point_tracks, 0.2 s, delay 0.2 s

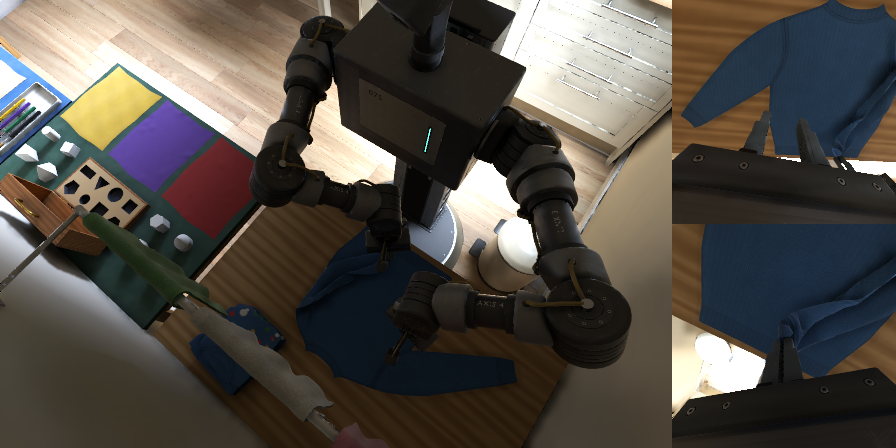R 148 84 1117, 17 44 88, -99 9 14, 3. L 169 250 951, 8 37 93, -67 -67 32, 35. Base. Camera 1949, -8 -37 -93
0: (386.4, 235.7, 1.011)
1: (392.9, 253.2, 1.116)
2: (384.6, 253.9, 1.119)
10: (411.6, 321.8, 0.840)
11: (398.2, 320.4, 0.960)
12: (415.3, 338.1, 0.942)
base: (0.000, 0.000, 0.000)

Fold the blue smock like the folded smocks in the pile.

0: (396.2, 248.9, 1.058)
1: (401.9, 264.1, 1.162)
2: (394.8, 266.0, 1.164)
10: (411.7, 321.7, 0.840)
11: (398.2, 320.3, 0.960)
12: (415.4, 338.1, 0.942)
